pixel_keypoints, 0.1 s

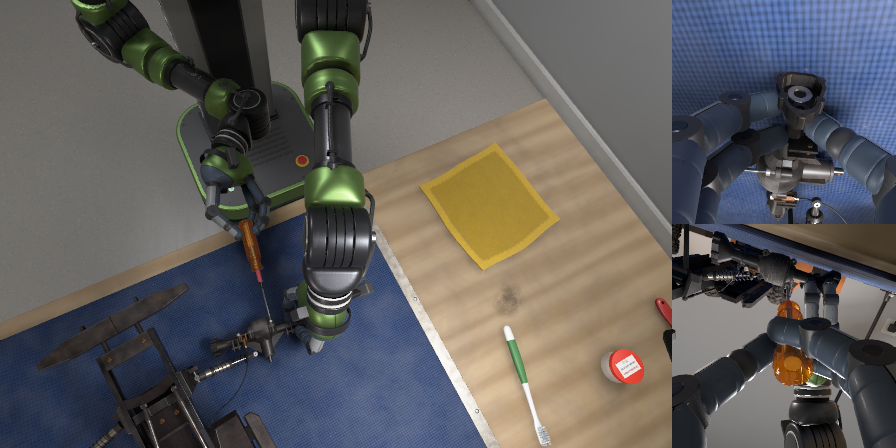R -155 11 703, 30 93 -22, 84 -15 53, 1, tips 0 -10 144, 12 -1 143, -12 17 145. L -64 153 682, -38 32 87, 30 93 -21, 9, tips 0 20 144, 12 -9 145, -12 -4 145. Camera 722, 6 -36 -93

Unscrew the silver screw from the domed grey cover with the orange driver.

R391412496406507494410509500t500528483i500496498m500460473 L486622502462647503459629500t500467483i500535474m500521487
